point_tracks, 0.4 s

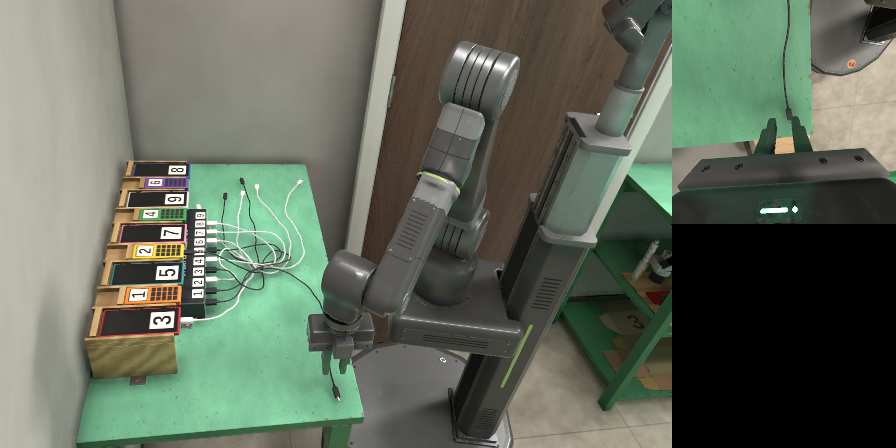R -3 262 1020, -11 78 61, 98 0 18, 21. Camera 895, 11 -79 -61
0: (340.7, 321.4, 0.947)
1: (322.3, 366.0, 1.016)
2: (344.1, 364.9, 1.024)

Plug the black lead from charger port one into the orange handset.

0: (344.1, 337.0, 0.959)
1: (325.8, 381.0, 1.027)
2: (346.9, 378.1, 1.038)
